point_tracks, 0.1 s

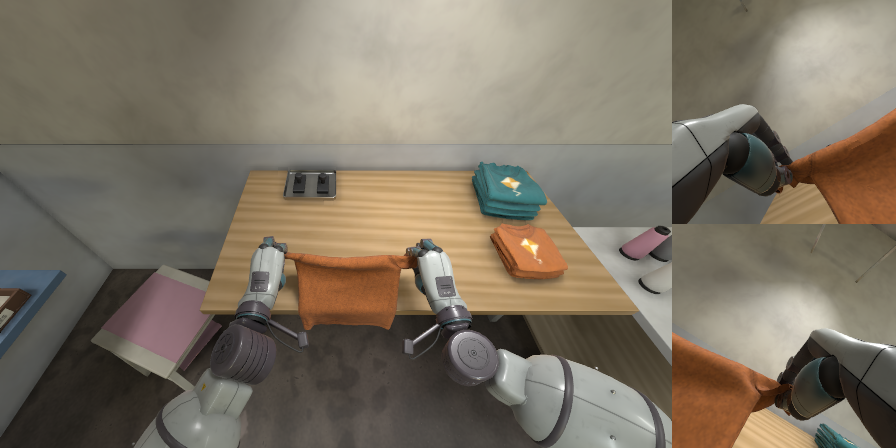R 197 77 654, -6 -25 97, -5 -97 -25, 0, tips 21 50 153, 31 64 155, 6 62 155. L -140 79 655, 0 -15 99, 1 99 15, 0, tips 21 -50 153, 29 -68 155, 5 -65 154. Base. Head 0 48. Camera 672, 0 -67 -74
0: (434.1, 274.5, 0.538)
1: (413.5, 257.3, 0.657)
2: (413.7, 249.8, 0.652)
3: (0.021, 0.050, 0.153)
4: (0.031, 0.064, 0.155)
5: (0.006, 0.062, 0.155)
10: (267.4, 270.1, 0.536)
11: (279.6, 258.2, 0.656)
12: (279.3, 250.5, 0.653)
13: (0.021, -0.050, 0.153)
14: (0.029, -0.068, 0.155)
15: (0.005, -0.065, 0.154)
base: (0.000, 0.000, 0.000)
head: (0.000, 0.837)

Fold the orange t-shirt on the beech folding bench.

0: (433.4, 275.7, 0.542)
1: (413.0, 260.7, 0.661)
2: (413.1, 253.2, 0.657)
3: (0.024, 0.077, 0.141)
4: (0.029, 0.046, 0.147)
5: (0.007, 0.052, 0.150)
10: (267.9, 270.5, 0.540)
11: (279.9, 261.1, 0.660)
12: (279.7, 253.3, 0.658)
13: (0.025, -0.076, 0.142)
14: (0.029, -0.049, 0.147)
15: (0.006, -0.058, 0.150)
